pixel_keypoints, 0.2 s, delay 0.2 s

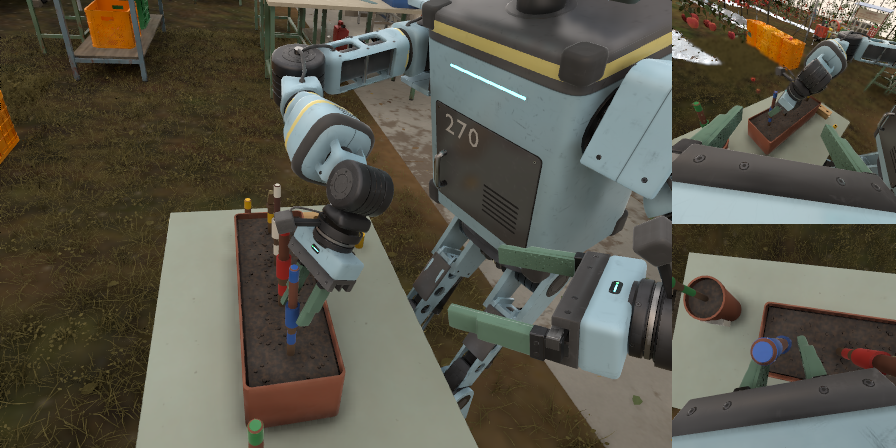R -59 127 652, -44 84 30, -56 -53 64, 38. L 153 60 427, -75 -13 65, 63 -42 65, 110. Base. Camera 706, 9 -80 -59

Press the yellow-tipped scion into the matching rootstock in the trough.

R517444507493562507471530505 L794635500
